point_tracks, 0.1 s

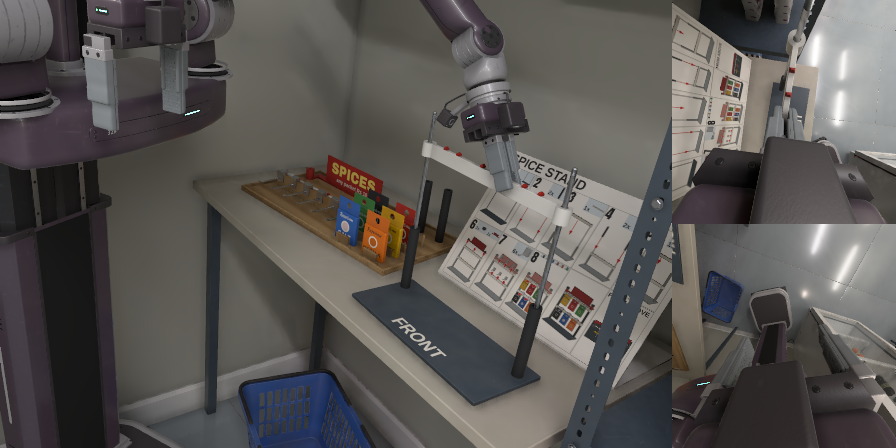R -219 -130 680, -9 91 41, -47 32 -82, 94. L 268 -64 936, 19 98 -7, -85 13 -51, 8. Base. Camera 601, 10 -91 -41
0: (136.9, -4.1, 0.630)
1: (176.1, 100.6, 0.726)
2: (101.5, 117.6, 0.633)
10: (490.7, 107.6, 0.944)
11: (500.4, 182.9, 0.929)
12: (512.9, 181.2, 0.943)
base: (0.000, 0.000, 0.000)

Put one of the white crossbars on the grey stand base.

0: (137.1, -3.9, 0.630)
1: (176.2, 100.7, 0.727)
2: (101.7, 117.8, 0.633)
10: (490.5, 109.4, 0.945)
11: (502.1, 184.3, 0.932)
12: (511.1, 183.1, 0.943)
base: (0.000, 0.000, 0.001)
